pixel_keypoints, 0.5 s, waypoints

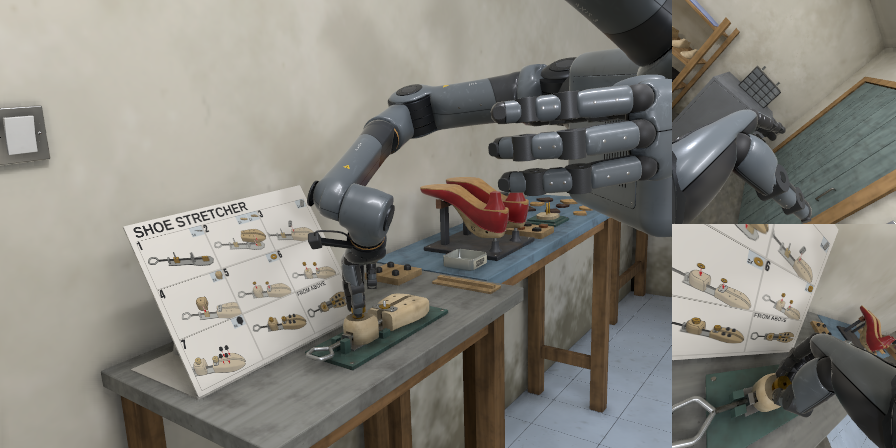R 37 148 1124, 6 97 22, -9 -21 97, 16, tips 17 32 123, 25 63 125, 6 66 124, -14 43 56. L 145 -76 468, -88 1 47, 45 -23 86, 96, tips 17 13 122, 29 -106 123, 6 -107 125, -18 -107 121. Base. Camera 465, -6 -97 -22

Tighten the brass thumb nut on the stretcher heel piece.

R516525502515623513524618491t502521492i499489496m500488495r500498501 L867325501704338501676360501m500500500 B500500500
